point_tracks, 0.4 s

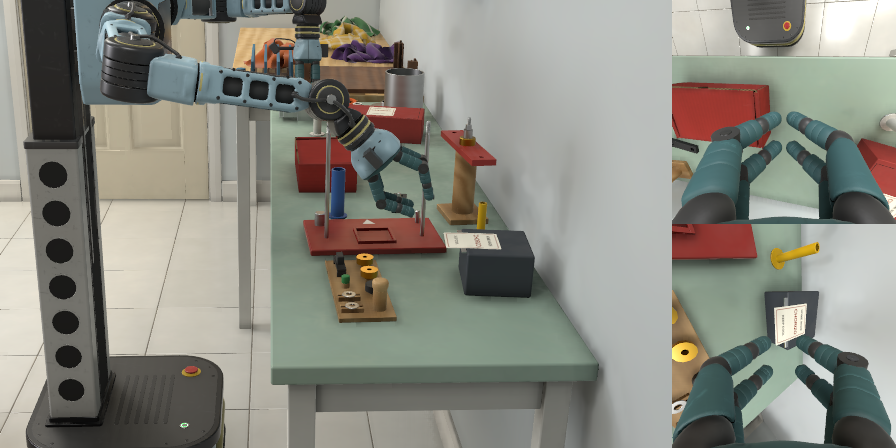R 133 -43 1536, 68 70 23, 73 -63 -27, 25, tips 18 -21 131, 19 20 131, -19 21 131, -19 -21 131. L -68 -305 2223, -1 98 19, -8 -19 98, 4, tips 19 10 131, 19 -10 131, -19 -10 131, -19 10 131. Base. Camera 644, 2 -94 -35
0: (367.0, 144.5, 1.508)
1: (405.6, 205.4, 1.542)
2: (426.2, 188.1, 1.530)
3: (0.018, -0.021, 0.131)
4: (0.019, 0.020, 0.131)
5: (-0.019, 0.021, 0.131)
6: (-0.019, -0.021, 0.131)
10: (306.5, 44.0, 2.201)
11: (306.1, 95.0, 2.235)
12: (306.6, 95.5, 2.211)
13: (0.019, 0.010, 0.131)
14: (0.019, -0.010, 0.131)
15: (-0.019, -0.010, 0.131)
16: (-0.019, 0.010, 0.131)
base: (0.000, 0.000, 0.000)

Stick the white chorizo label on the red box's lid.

0: (365.9, 152.2, 1.516)
1: (408.4, 209.9, 1.549)
2: (427.7, 191.5, 1.536)
3: (0.019, -0.021, 0.131)
5: (-0.019, 0.020, 0.131)
6: (-0.019, -0.020, 0.131)
10: (306.8, 44.2, 2.201)
11: (306.4, 95.1, 2.235)
12: (306.9, 95.7, 2.212)
14: (0.019, -0.011, 0.131)
16: (-0.019, 0.011, 0.131)
